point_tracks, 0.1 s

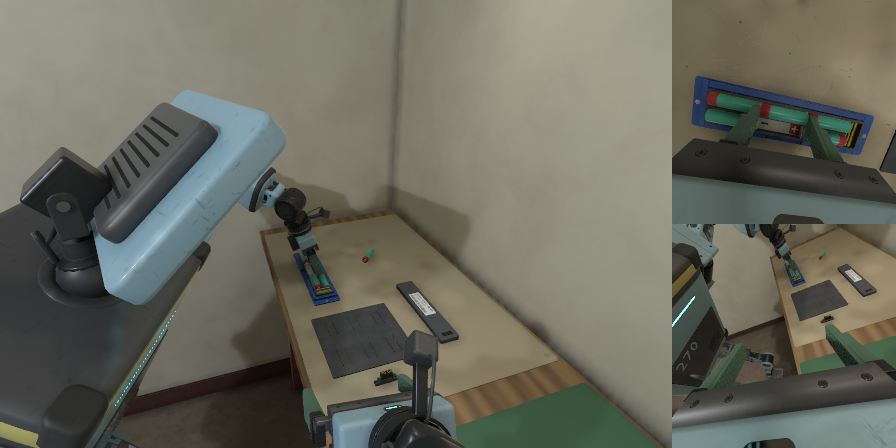R 27 202 438, -25 8 96, 97 -4 26, 110. L -63 117 1091, 29 82 50, 31 41 -86, 64. Base. Camera 623, -2 -90 -44
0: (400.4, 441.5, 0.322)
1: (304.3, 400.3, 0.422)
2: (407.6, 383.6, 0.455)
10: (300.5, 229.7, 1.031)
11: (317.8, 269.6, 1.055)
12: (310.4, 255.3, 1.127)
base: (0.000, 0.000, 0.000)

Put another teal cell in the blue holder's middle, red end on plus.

0: (400.6, 441.4, 0.323)
1: (304.4, 400.2, 0.422)
2: (407.7, 383.5, 0.455)
10: (300.6, 230.0, 1.032)
11: (318.6, 271.2, 1.049)
12: (309.9, 254.4, 1.134)
